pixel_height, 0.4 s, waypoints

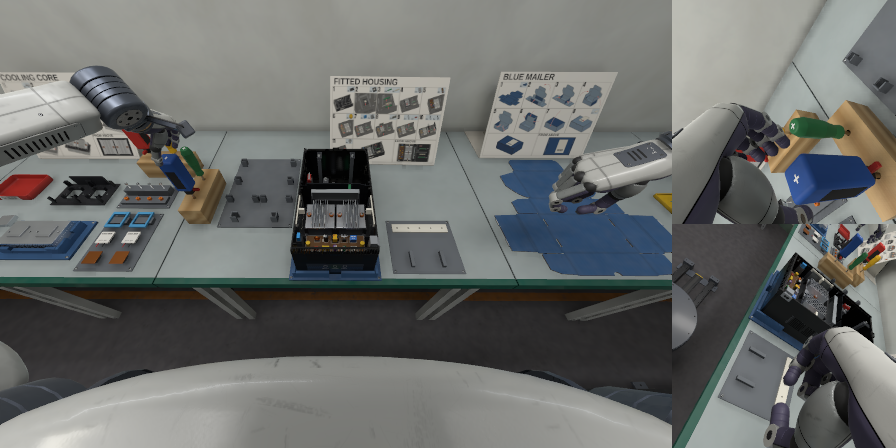R 430 335 267, 0 100 0, -100 0 9, 9, tips 17 30 107, 18 64 108, 6 44 74, -10 40 66, -21 39 60. L -438 371 494, -42 91 1, -1 0 -100, 60, tips 15 -9 124, 21 -84 126, 4 -84 125, -12 -85 122, -28 -87 109. Base. Head 0 54. Camera 610, 0 81 58, 100 0 0

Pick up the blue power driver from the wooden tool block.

R565211276500500500501i500500500m500500500r500500500l500500500 L174164195500501501501t500501500i500500500m500500500r500500500 E500500
